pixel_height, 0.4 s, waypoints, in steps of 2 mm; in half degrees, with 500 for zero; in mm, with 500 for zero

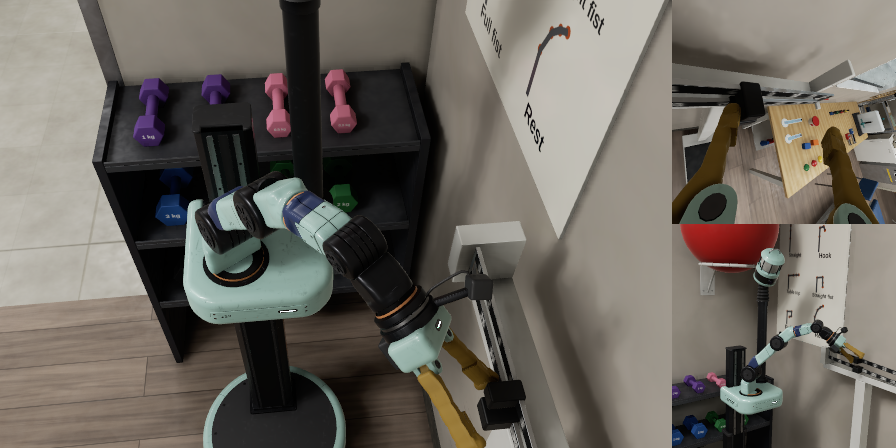R 155 665 285, 60 58 -55, -34 -44 -83, 100. Camera 2033, 0 77 63, 100 0 0

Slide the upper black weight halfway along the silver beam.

R477410684499501499500
